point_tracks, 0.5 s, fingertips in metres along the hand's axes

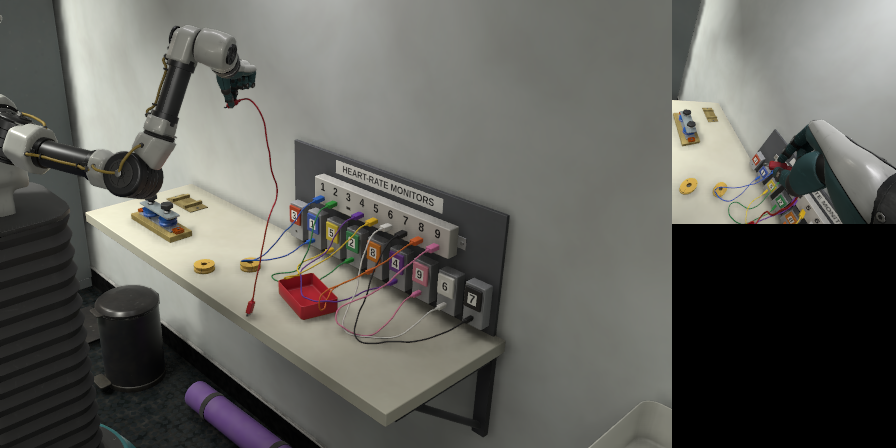R -242 -291 1698, -2 72 70, 21 -68 70, 0, tips 15 36 124, 16 56 125, 7 45 63, -10 42 56, -22 42 51. Base. Camera 1829, 1 -91 -41
0: (227.7, 53.7, 1.614)
1: (230.4, 101.3, 1.691)
2: (233.1, 96.5, 1.705)
3 thumb: (0.015, 0.036, 0.124)
4 index: (0.016, 0.056, 0.125)
5 middle: (0.007, 0.045, 0.063)
6 ring: (-0.010, 0.042, 0.056)
7 little: (-0.022, 0.042, 0.051)
base: (0.000, 0.000, 0.000)

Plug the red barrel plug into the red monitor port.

0: (226.9, 51.7, 1.611)
1: (230.2, 99.1, 1.688)
2: (233.0, 94.3, 1.702)
3 thumb: (0.018, 0.066, 0.110)
4 index: (0.022, 0.029, 0.110)
6 ring: (-0.011, 0.042, 0.056)
